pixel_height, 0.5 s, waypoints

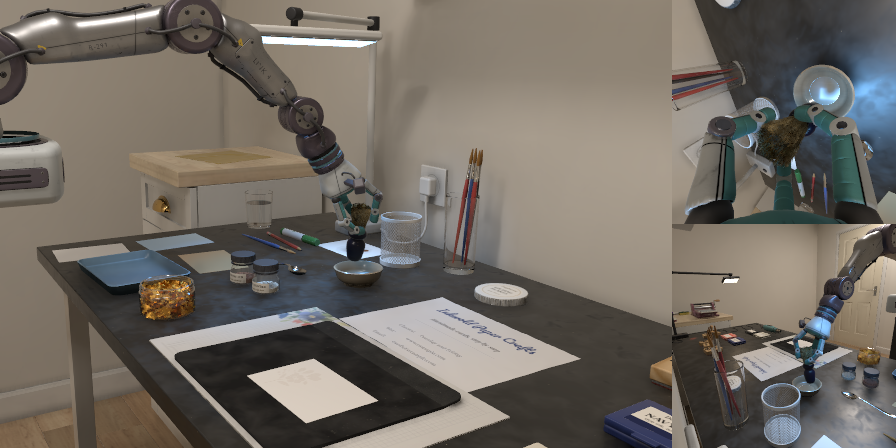R 56 283 1253, 50 84 20, -86 47 17, 23, tips 0 -17 120, 16 9 121, -17 10 122. Camera 397, 0 22 97, 100 -1 0

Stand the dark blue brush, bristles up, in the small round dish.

R365222114481469495486t500500501i493496497m507496497
